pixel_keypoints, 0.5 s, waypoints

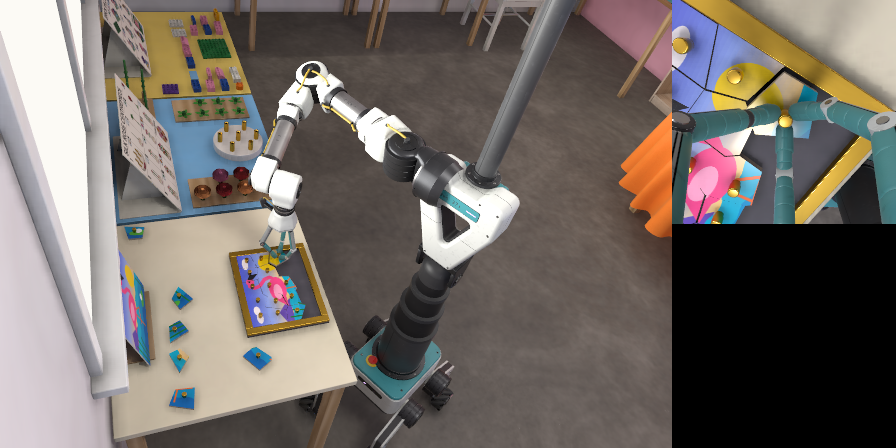R -178 95 1661, -15 67 72, 93 -15 34, 7, tips 0 -10 199, 10 6 199, -8 5 200. Base. Camera 1328, 16 -68 -72

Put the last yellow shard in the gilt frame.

R444510505438548506443547504t500508497i487495495m513495495 B500500500
